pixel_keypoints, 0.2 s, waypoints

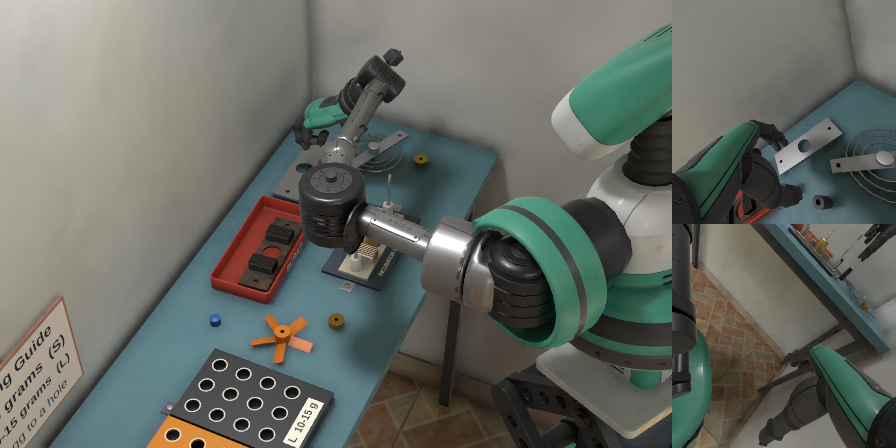R 465 98 1944, 0 71 70, -99 -12 12, 96, tips 15 -12 123, 21 106 124, 4 106 125, -12 107 122, -28 104 102. L -15 -140 1894, -1 71 70, 91 30 -30, 62, tips 15 -8 125, 24 -85 125, 7 -86 125, -10 -41 66, -22 -39 59. Base. Camera 2123, 0 -71 -70

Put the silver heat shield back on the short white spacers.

R758509500t500500500m500500500r500500500l500500500 L480308514499394514461377513t500499500i500501500m500500500r500500500l500500500 B500500500
